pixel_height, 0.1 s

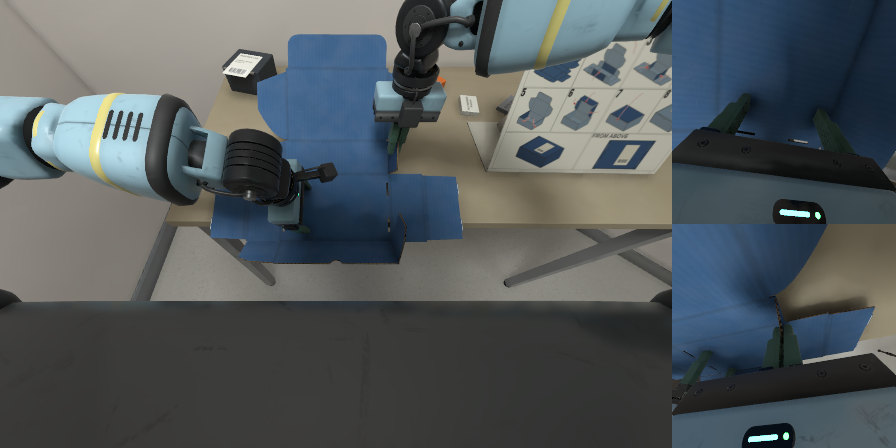R 124 341 367, 0 100 -5, 100 0 0, 2. L -69 421 265, 19 94 28, -1 28 -96, 89. Base. Head 0 62. Camera 445, 0 88 47, 100 0 0

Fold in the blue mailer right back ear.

R393152091520500499498 L304208013489500500501 B500500500 E500500
